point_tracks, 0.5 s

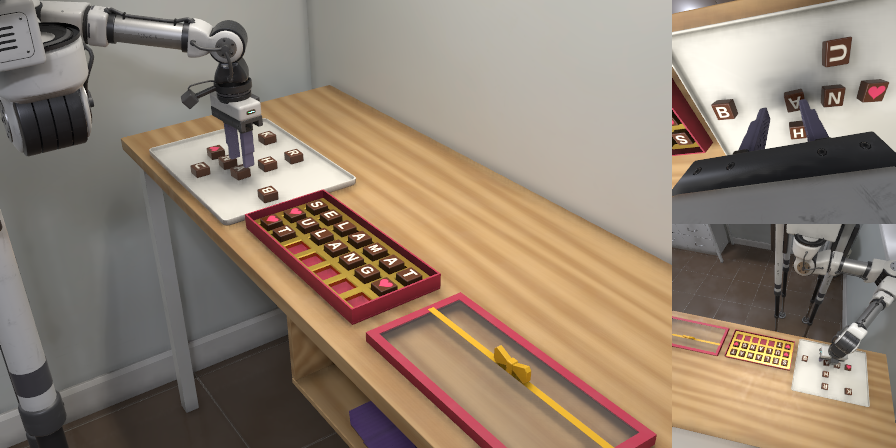R -182 -130 1554, 5 87 49, -60 -37 71, 42. Base. Camera 706, -4 -87 -50
0: (233.4, 96.0, 1.495)
1: (248.7, 160.2, 1.532)
2: (232.0, 150.2, 1.576)
base: (0.000, 0.000, 0.000)

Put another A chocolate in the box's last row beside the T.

0: (231.6, 96.4, 1.508)
1: (247.0, 160.0, 1.545)
2: (230.3, 149.9, 1.589)
